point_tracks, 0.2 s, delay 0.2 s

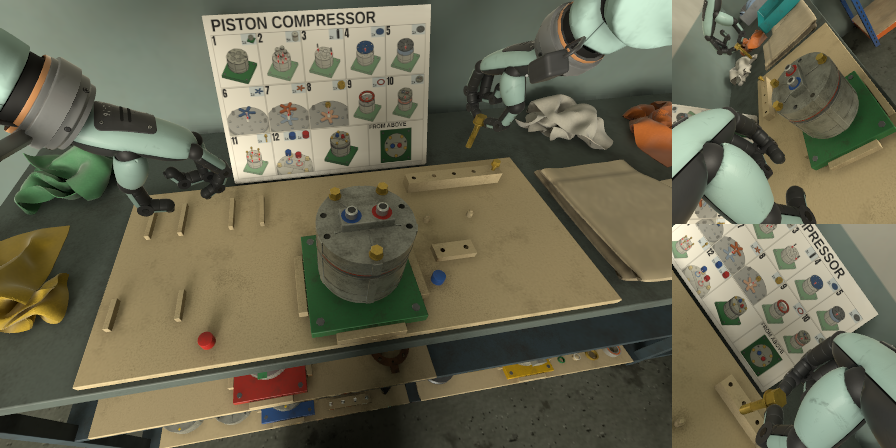R 194 -138 418, 0 62 78, -37 -73 58, 6, tips 15 25 91, 15 48 93, 5 38 53. L -150 -21 321, 0 63 78, -89 35 -29, 15, tips 14 -20 91, 14 -58 91, 5 -37 62. Base. Head -1 37. Camera 461, 0 -63 -78
0: (521.3, 19.4, 0.324)
1: (485.6, 125.7, 0.411)
2: (473.5, 115.5, 0.426)
3: (0.015, 0.025, 0.091)
4: (0.015, 0.048, 0.093)
5: (0.005, 0.038, 0.053)
10: (130.9, 91.6, 0.228)
11: (172.4, 208.5, 0.316)
12: (206.7, 197.3, 0.326)
13: (0.014, -0.020, 0.091)
14: (0.014, -0.058, 0.091)
15: (0.005, -0.037, 0.062)
base: (0.000, 0.000, 0.000)
head: (-0.017, 0.646)

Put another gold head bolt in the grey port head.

0: (483.5, 49.7, 0.274)
1: (450.9, 162.5, 0.362)
2: (439.6, 152.8, 0.373)
3: (0.015, 0.031, 0.088)
4: (0.017, 0.040, 0.089)
10: (130.9, 91.6, 0.228)
11: (172.2, 208.4, 0.316)
12: (206.7, 197.1, 0.326)
